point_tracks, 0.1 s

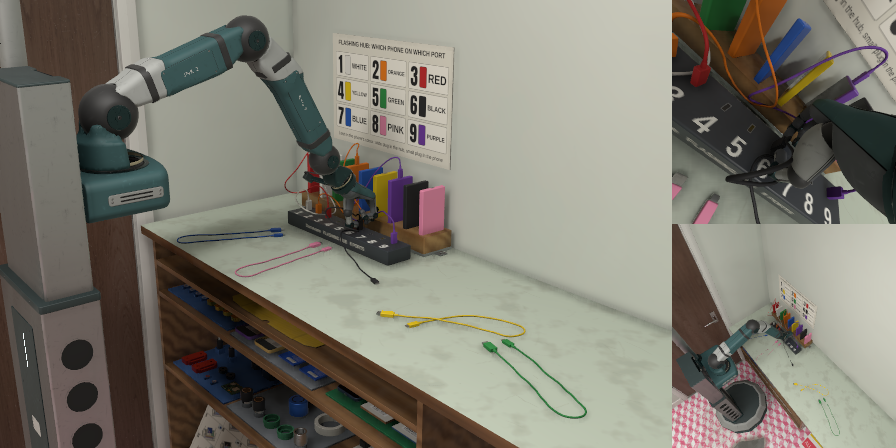R 66 9 2127, 7 94 32, 79 -25 56, 10, tips 17 29 106, 18 64 108, 6 44 74. Base. Camera 732, -1 -95 -32
0: (358.2, 181.3, 2.088)
1: (356.4, 227.8, 2.119)
2: (365.4, 224.9, 2.136)
3: (0.017, 0.029, 0.106)
4: (0.018, 0.064, 0.108)
5: (0.006, 0.044, 0.074)
base: (0.000, 0.000, 0.000)

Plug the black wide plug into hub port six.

0: (360.3, 173.5, 2.072)
1: (358.9, 220.7, 2.101)
2: (368.0, 217.7, 2.118)
4: (0.017, 0.064, 0.108)
5: (0.006, 0.044, 0.075)
